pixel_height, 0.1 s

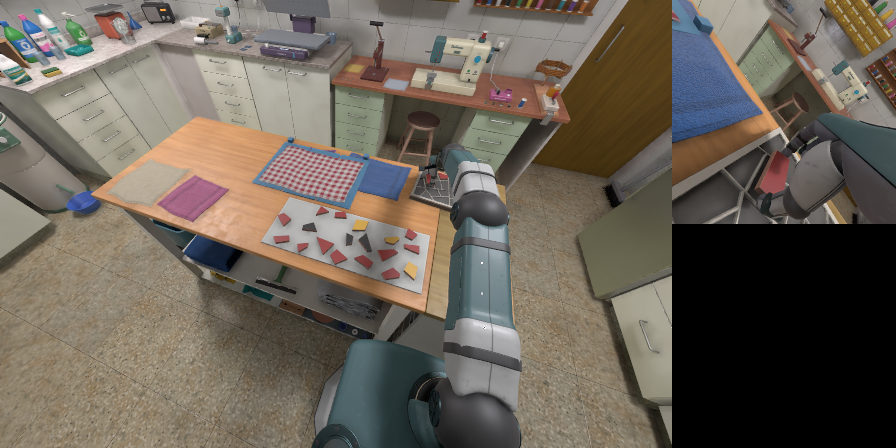R 394 681 752, 10 99 3, 13 -4 99, 35, tips 15 13 124, 15 82 126, 7 44 69. Base. Head 19 53. Camera 733, 0 80 60, 100 0 0

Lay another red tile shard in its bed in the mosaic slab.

R429178045500499499485t500504500i500496500m500500500 B500500500
